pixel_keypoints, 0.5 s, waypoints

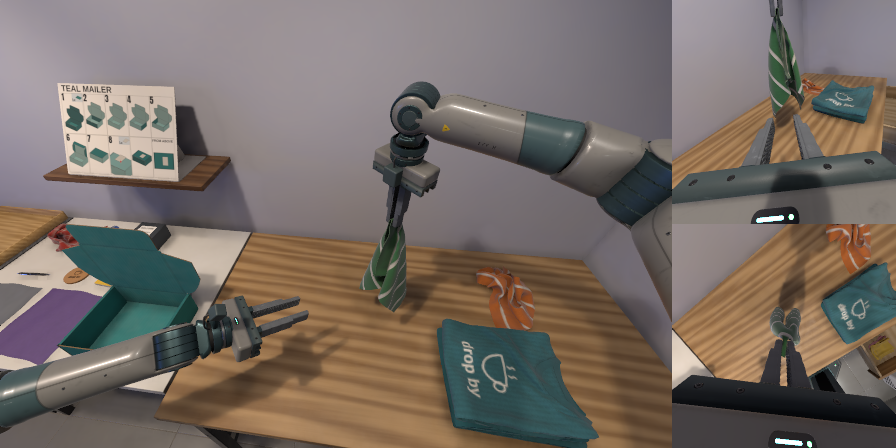R 139 -12 628, 2 70 71, 63 55 -55, 10. L -92 209 650, 80 -9 59, 53 55 -65, 36. Base. Head 8 40. Camera 1666, 0 -76 -64

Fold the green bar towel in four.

R565427502554486498561493504 L419654501472642501461616500 B500500500 E499501
